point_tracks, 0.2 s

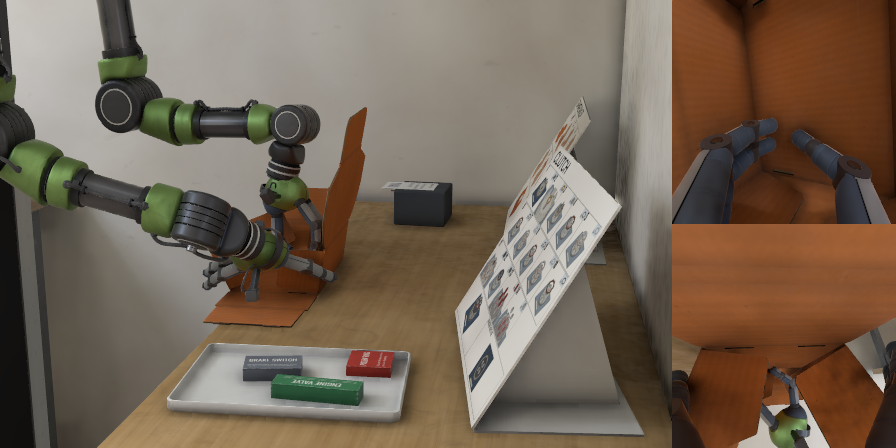R -110 95 1634, 8 45 89, -100 2 8, 126, tips 0 -103 127, 12 102 129, -12 103 128. L -54 54 1781, 35 93 -9, -82 35 45, 16, tips 0 17 146, 12 -16 146, -12 -16 146. Base. Camera 1367, -1 -97 -23
0: (258.1, 249.2, 1.528)
1: (312.3, 279.4, 1.629)
2: (225.3, 280.5, 1.640)
3: (0.000, -0.103, 0.127)
4: (0.012, 0.102, 0.129)
5: (-0.012, 0.103, 0.128)
10: (282.7, 191.2, 1.792)
11: (297.4, 256.0, 1.789)
12: (313.2, 249.4, 1.773)
13: (0.000, 0.017, 0.146)
14: (0.012, -0.016, 0.146)
15: (-0.012, -0.016, 0.146)
base: (0.000, 0.000, 0.000)

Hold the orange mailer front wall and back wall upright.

0: (255.5, 248.3, 1.538)
1: (312.6, 277.8, 1.636)
2: (226.8, 280.2, 1.653)
3: (0.000, -0.103, 0.126)
4: (0.012, 0.103, 0.128)
5: (-0.012, 0.102, 0.128)
10: (282.5, 197.6, 1.795)
11: (292.1, 264.3, 1.796)
12: (317.7, 253.8, 1.770)
13: (0.000, 0.038, 0.150)
14: (0.012, -0.016, 0.147)
